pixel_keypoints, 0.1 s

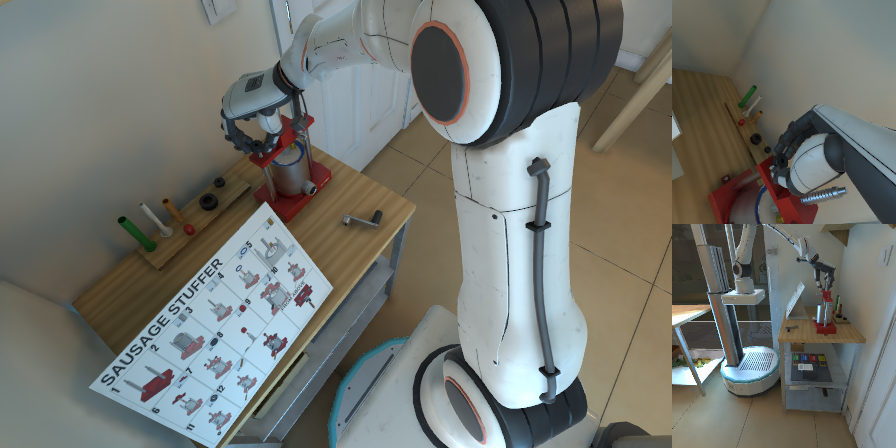R -179 -179 808, -7 42 91, -99 -15 0, 22, tips 21 45 176, 33 88 177, 9 89 178, -15 61 79, -31 60 72. Base. Camera 1614, -5 -51 -86

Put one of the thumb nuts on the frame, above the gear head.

R413323497427381497415379497t501519495i499492498m500488495r500500500l501500500 B500500500
